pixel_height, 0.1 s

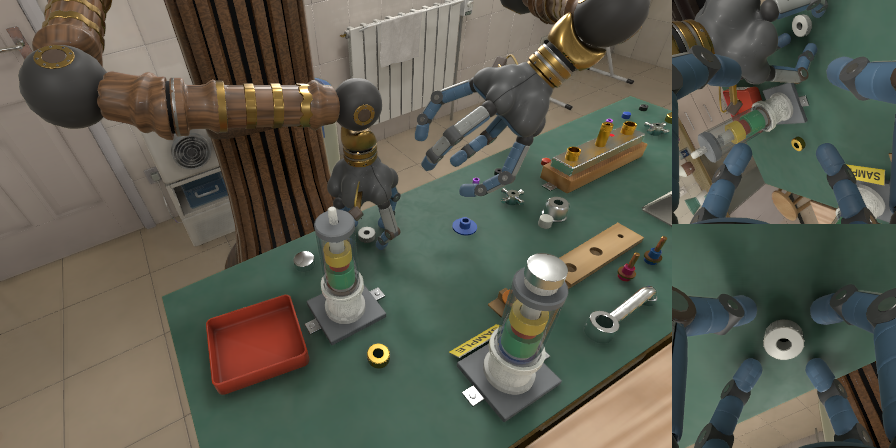R 6 583 618, 1 100 1, -60 0 80, 68, tips 0 -44 178, 43 0 178, 0 43 179, -44 0 179. L 146 393 576, -67 74 2, 54 48 70, 100, tips 0 60 179, 60 0 179, 0 -59 179, -59 0 179. Base. Camera 601, -7 67 74, 100 10 0

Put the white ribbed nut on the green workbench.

R365224035500501500501t500500500i503500501m500500500r501500500 L445158208500500500501t500500500i500500500m500500500r500500500 B500500500
